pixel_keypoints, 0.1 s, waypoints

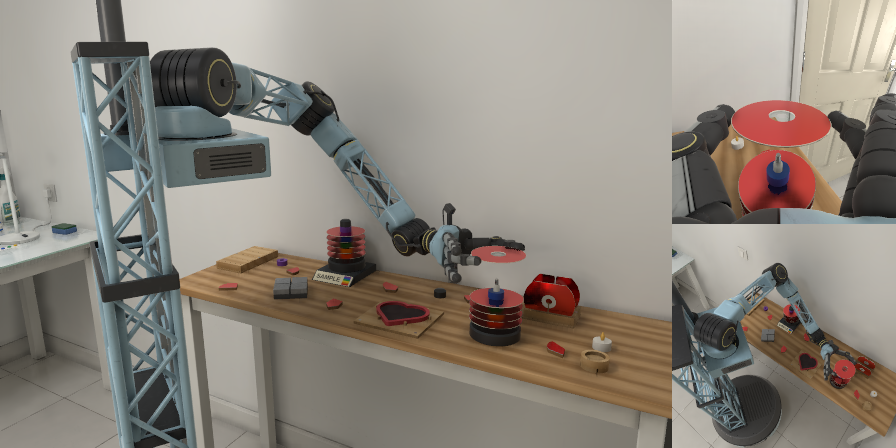R 356 68 1286, 55 12 -82, -83 18 -53, 116, tips 0 -74 176, 30 113 166, 0 66 178, -30 115 164. Camera 1403, -3 -97 -25

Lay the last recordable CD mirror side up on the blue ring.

R616548505672553503636570509t500501501i500506495m500497500r500500500
